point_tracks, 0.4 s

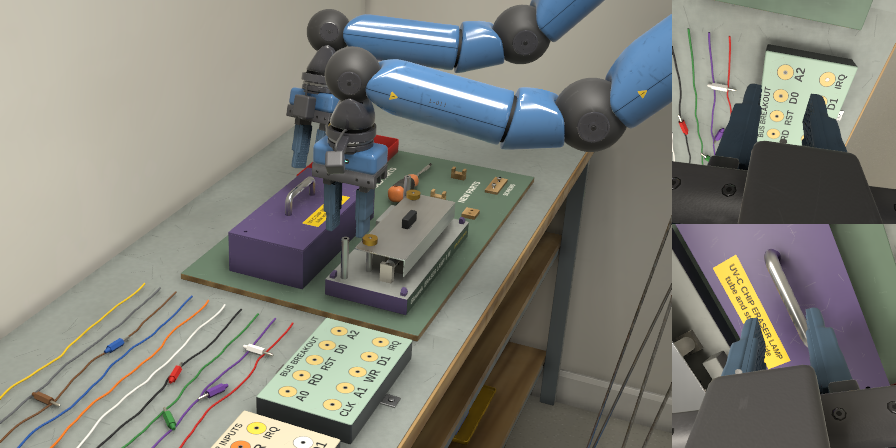R -45 -103 1798, -15 97 18, -76 -23 61, 36. L 17 -1 1518, -3 89 45, 91 21 -37, 36. Base. Camera 873, 2 -89 -45
0: (319.0, 92.4, 1.777)
1: (320.8, 165.6, 1.781)
2: (296.5, 159.4, 1.815)
10: (349.5, 144.9, 1.464)
11: (364.8, 226.3, 1.507)
12: (329.3, 218.1, 1.528)
base: (0.000, 0.000, 0.000)

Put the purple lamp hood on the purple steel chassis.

0: (314.5, 97.6, 1.785)
1: (317.6, 170.5, 1.791)
2: (288.5, 164.3, 1.812)
10: (349.8, 144.8, 1.464)
11: (365.0, 226.3, 1.508)
12: (329.5, 218.1, 1.528)
